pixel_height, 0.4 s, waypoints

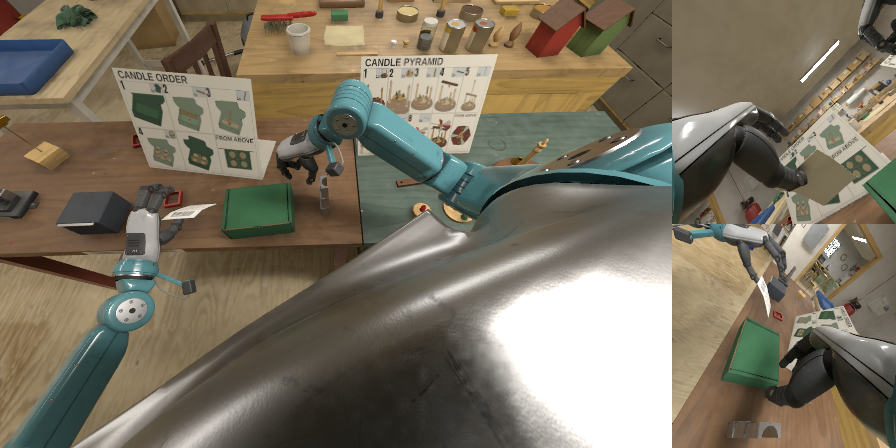R -89 437 353, -3 100 1, -96 -4 28, 22, tips 15 21 124, 15 72 126, 6 44 74. L -366 436 270, -6 50 86, -2 87 -50, 61, tips 15 -9 125, 21 -84 126, 4 -84 126. Base. Camera 648, 0 89 46, 100 0 0

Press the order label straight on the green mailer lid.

R297175204500499500499t500500500m500500500 L186202205500498501486t500500500i500514500m500517500 B500500500
